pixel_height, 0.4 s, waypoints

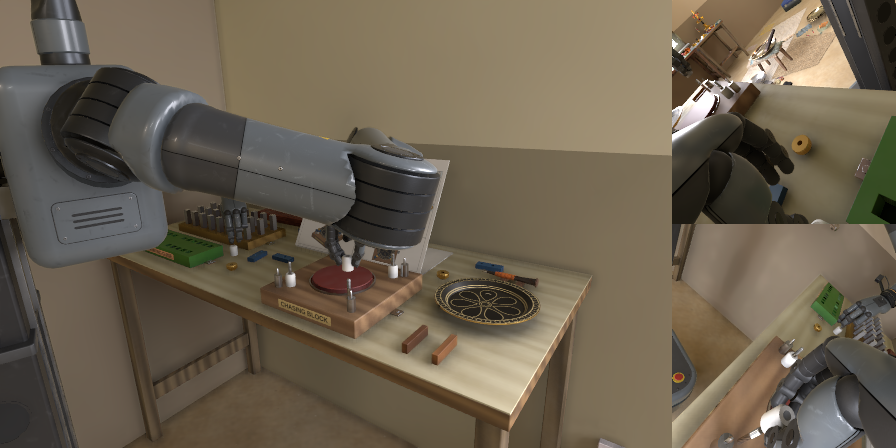R 9 327 824, 0 100 1, -83 0 56, 15, tips 16 30 123, 25 62 124, 6 60 125, -14 43 56. L -318 398 1225, 0 100 0, -37 0 93, 39, tips 17 -19 123, 26 -75 124, 6 -75 125, -13 -40 66. Base. Camera 469, -1 29 96, 100 4 0

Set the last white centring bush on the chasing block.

R347258142500500500485t502512497i500493498m500494497r500500500 L230233068501499501499t500500500i500500500m500500500r500500499 B500500500
